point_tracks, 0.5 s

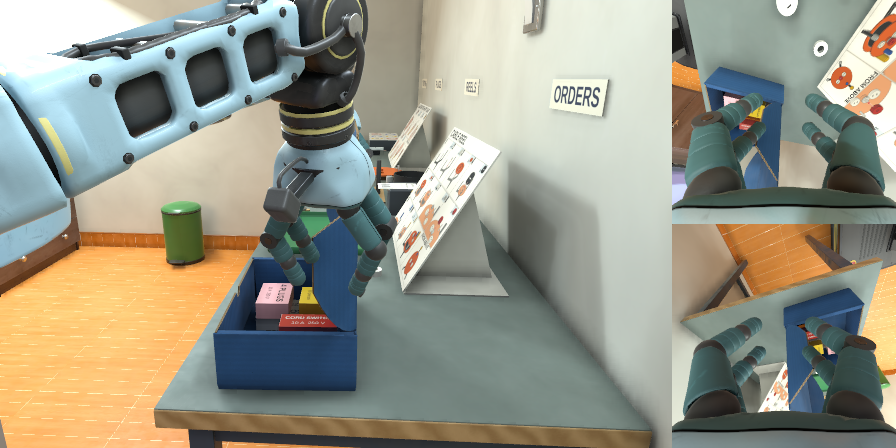R -3 40 461, 8 85 53, -94 -11 32, 44, tips 19 -30 131, 19 30 131, -19 30 131, -19 -30 131. L 6 -85 872, 6 100 4, 96 -7 28, 43, tips 18 30 131, 19 -30 131, -19 -29 131, -19 30 131. Base. Camera 379, 1 -96 -29
0: (319.8, 150.2, 0.398)
1: (363.2, 269.4, 0.451)
2: (301.3, 260.2, 0.471)
3: (0.019, -0.030, 0.131)
4: (0.019, 0.030, 0.131)
5: (-0.019, 0.030, 0.131)
6: (-0.019, -0.030, 0.131)
10: (334.6, 111.0, 0.868)
11: (354.8, 176.0, 0.881)
12: (321.9, 177.3, 0.864)
13: (0.018, 0.030, 0.131)
14: (0.019, -0.030, 0.131)
15: (-0.019, -0.029, 0.131)
16: (-0.019, 0.030, 0.131)
base: (0.000, 0.000, 0.000)

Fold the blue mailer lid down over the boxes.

0: (403.3, 163.8, 0.416)
1: (410.2, 258.1, 0.501)
2: (351.8, 263.3, 0.486)
5: (-0.019, 0.030, 0.132)
6: (-0.019, -0.030, 0.132)
10: (374.6, 119.0, 0.854)
11: (384.8, 185.6, 0.834)
12: (349.8, 183.2, 0.851)
15: (-0.019, -0.030, 0.131)
